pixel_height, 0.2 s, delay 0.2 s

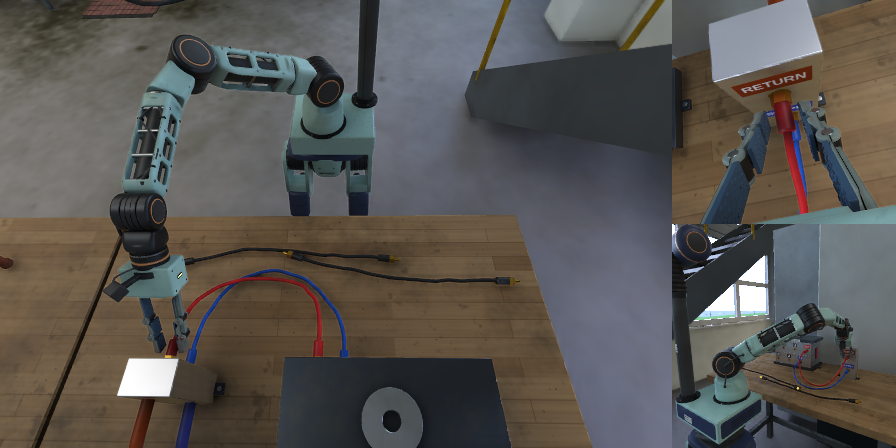R -360 692 152, 0 79 -62, -100 0 0, 36. Base. Camera 865, -2 85 53, 100 3 0

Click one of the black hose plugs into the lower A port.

R170323206500499500501 B500500500
